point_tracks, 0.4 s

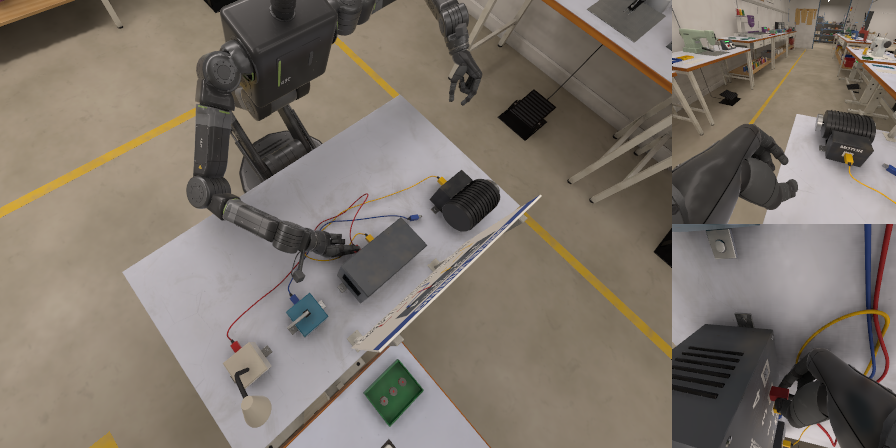R 57 78 918, 99 1 13, -13 27 96, 0, tips 12 38 124, 15 61 126, 7 45 63, -10 43 56, -22 41 51. L 394 -402 987, -25 83 50, -95 -31 3, 12, tips 15 -28 125, 15 -66 125, 6 -43 74, -10 -40 66, -21 -39 59. Base. Camera 928, 9 -36 -93
0: (313.9, 249.0, 0.902)
1: (354.5, 248.3, 0.909)
2: (353.3, 249.5, 0.928)
3: (0.012, 0.038, 0.124)
4: (0.015, 0.061, 0.126)
5: (0.007, 0.045, 0.063)
6: (-0.010, 0.043, 0.056)
7: (-0.022, 0.041, 0.051)
10: (475.2, 57.5, 0.927)
11: (452.5, 96.9, 0.988)
12: (462.0, 99.8, 0.987)
13: (0.015, -0.028, 0.125)
14: (0.015, -0.066, 0.125)
15: (0.006, -0.043, 0.074)
16: (-0.010, -0.040, 0.066)
17: (-0.021, -0.039, 0.059)
base: (0.000, 0.000, 0.000)

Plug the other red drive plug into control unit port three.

0: (315.0, 249.1, 0.903)
1: (355.7, 248.3, 0.907)
2: (354.4, 250.0, 0.927)
3: (0.015, 0.030, 0.124)
4: (0.015, 0.063, 0.125)
5: (0.006, 0.043, 0.070)
6: (-0.010, 0.041, 0.063)
7: (-0.021, 0.039, 0.056)
10: (475.3, 57.7, 0.928)
11: (452.6, 97.1, 0.988)
12: (462.1, 100.0, 0.987)
16: (-0.010, -0.040, 0.065)
